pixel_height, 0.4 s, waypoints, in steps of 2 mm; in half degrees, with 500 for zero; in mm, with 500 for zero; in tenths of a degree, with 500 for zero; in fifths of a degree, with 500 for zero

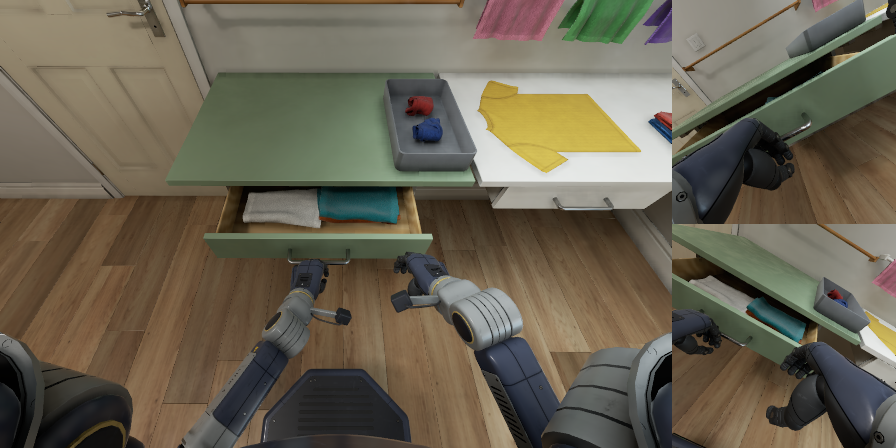R 144 572 237, -20 98 7, 0 -7 100, 57, tips 15 11 124, 21 82 125, 4 83 125, -12 83 121, -28 85 109. L -33 681 302, 22 92 34, 0 35 -94, 3, tips 15 -38 124, 21 -56 126, 4 -56 125, -13 -57 121, -27 -58 109. Base. Head 0 55. Camera 1380, 0 82 57, 100 0 0

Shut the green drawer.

R401284404500500500499t500500500i500499500m500499500r500500500l500500500 L323263350501500500502t500500500i500500500m500497501l500500500 B500500500
